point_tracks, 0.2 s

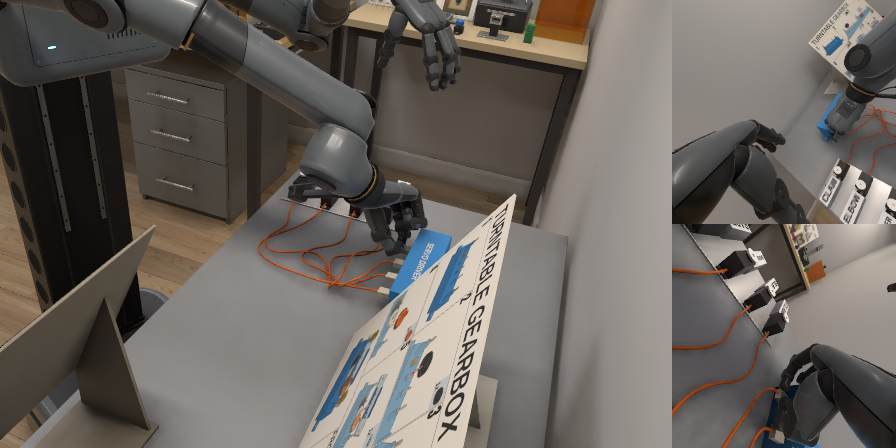R 107 37 932, 36 88 32, 53 -47 70, 0, tips 17 35 108, 25 58 110, 6 45 63, -14 43 56. L 123 -253 984, -8 83 55, -71 -43 56, 96, tips 17 13 122, 29 -106 123, 6 -107 125, -18 -107 121. Base. Camera 564, 8 -83 -55
0: (377.7, 177.6, 0.894)
1: (400.6, 250.0, 0.925)
2: (406.4, 243.5, 0.939)
3: (0.017, 0.035, 0.108)
4: (0.025, 0.058, 0.110)
5: (0.006, 0.045, 0.063)
6: (-0.014, 0.043, 0.056)
10: (420.9, -6.0, 0.919)
11: (383.0, 59.9, 1.017)
12: (437.6, 80.4, 0.952)
13: (0.017, 0.013, 0.122)
14: (0.029, -0.106, 0.123)
15: (0.006, -0.107, 0.125)
16: (-0.018, -0.107, 0.121)
base: (0.000, 0.000, 0.000)

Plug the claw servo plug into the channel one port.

0: (378.4, 177.8, 0.892)
1: (401.5, 250.3, 0.923)
2: (407.4, 243.9, 0.937)
3: (0.022, 0.056, 0.095)
4: (0.024, 0.039, 0.096)
10: (420.9, -5.9, 0.918)
11: (383.0, 60.0, 1.017)
12: (437.6, 80.5, 0.952)
